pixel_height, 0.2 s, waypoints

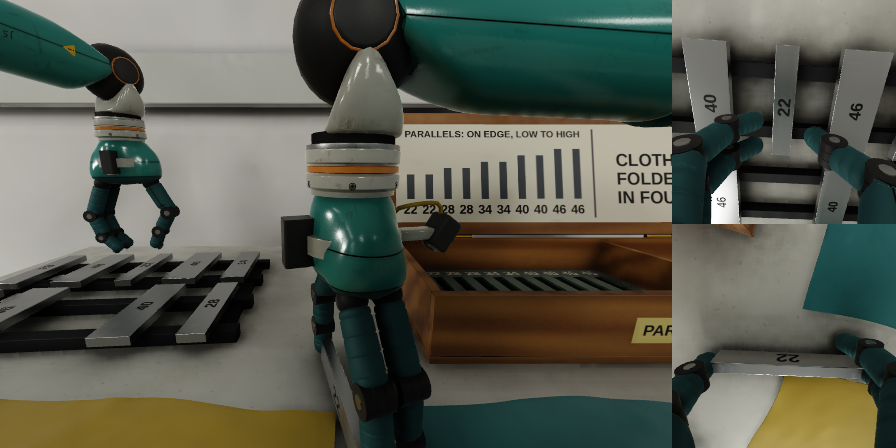R 9 165 182, -1 100 0, 34 0 -94, 106, tips 0 -64 146, 12 51 148, -12 68 146. L -306 114 417, 0 100 1, 100 0 9, 33, tips 0 25 145, 12 -25 147, -12 -25 146. Base. Head 0 12. Camera 184, 0 21 98, 100 0 0

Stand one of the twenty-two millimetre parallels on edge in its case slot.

R347380023500500500485t500511502i500500500m500481503 L138238070500500500499t500500500i500500500m500500500 B500500500 E501500
